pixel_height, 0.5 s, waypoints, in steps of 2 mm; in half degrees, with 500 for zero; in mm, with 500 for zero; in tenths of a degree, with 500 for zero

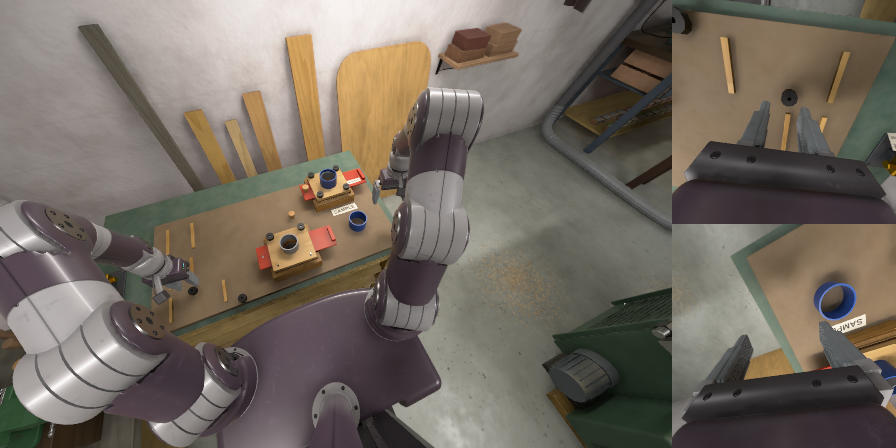R 188 617 504, 0 100 1, -99 0 -15, 94. L -470 695 222, 1 100 0, -96 1 -29, 40. Base. Camera 1615, 0 84 54, 100 0 0

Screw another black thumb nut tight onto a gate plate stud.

R388197499 L184285456500499501500 B500500500
